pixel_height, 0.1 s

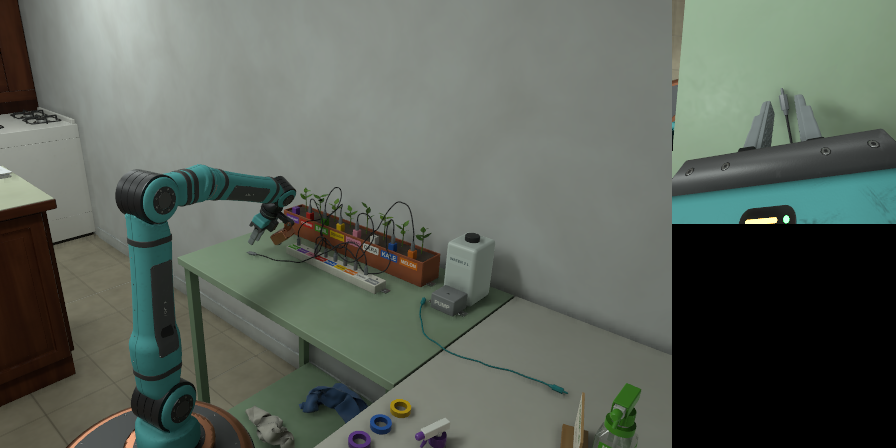R -280 752 1723, -46 87 20, 41 0 91, 27. Base. Camera 816, 0 37 93, 100 -1 0

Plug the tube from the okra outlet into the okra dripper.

R253247028500497500500 B500500500
